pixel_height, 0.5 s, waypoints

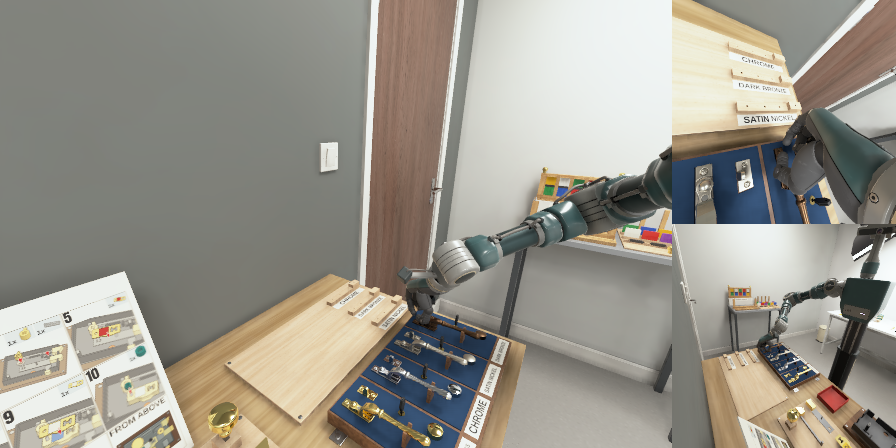R 208 456 656, 1 100 -3, -23 3 97, 3, tips 17 34 106, 18 60 108, 7 44 73, -10 41 65, -21 39 60. Base. Camera 484, 0 30 95, 100 -1 0

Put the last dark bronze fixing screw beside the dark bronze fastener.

R419297084500495500536t497475511i497525510m500500500l499500500
